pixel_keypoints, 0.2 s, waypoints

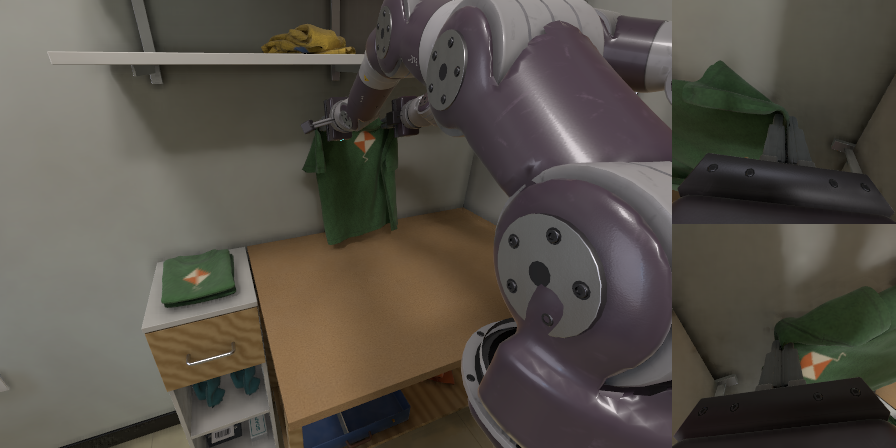R 147 -291 893, -34 -15 93, 11 97 20, 4. L -29 -267 834, -35 -17 92, -10 -97 -21, 7. Base. Camera 1322, 0 -89 -46

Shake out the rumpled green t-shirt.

R573336500549344501550353499 L504339498488345501489357498 B500500500
